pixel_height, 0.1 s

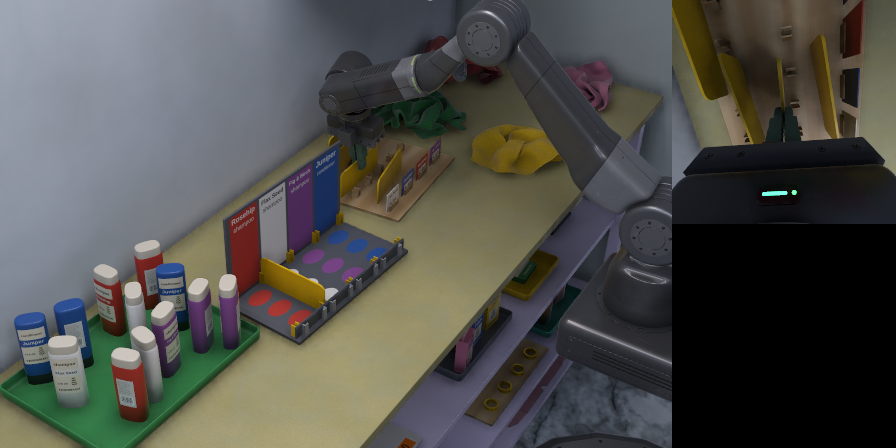R 52 1154 1848, 10 98 15, 84 0 -54, 2. Base. Camera 1212, 0 58 82, 100 0 0

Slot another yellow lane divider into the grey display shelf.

R359149089500495500498 B500500500
